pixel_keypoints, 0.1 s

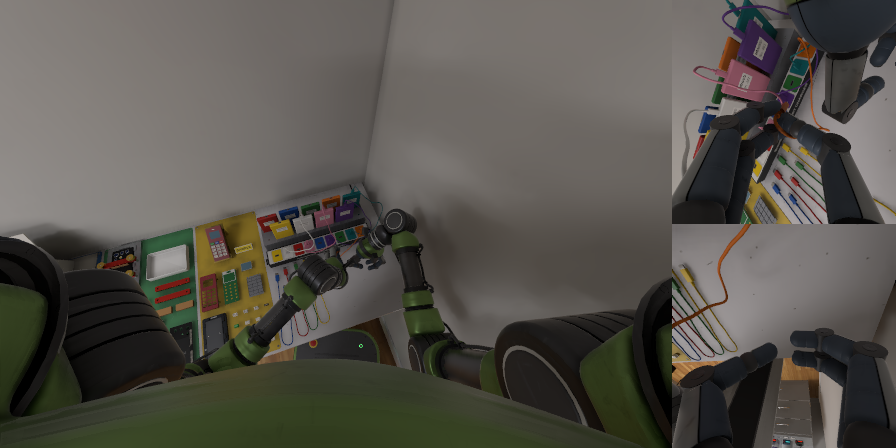R 100 151 864, -8 64 76, 97 -13 21, 13, tips 0 -15 129, 12 15 130, -12 15 130. L 2 102 825, 4 -35 94, 53 81 27, 0, tips 0 1 142, 12 -11 147, -12 6 142. Base. Head 3 62. Camera 953, 0 -47 -88

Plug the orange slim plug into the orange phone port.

R540551491529573506541568506t500499500i500500500m500501500 L505546492502530497498524498t500470477i500533481m500518488 B500500500 E500500
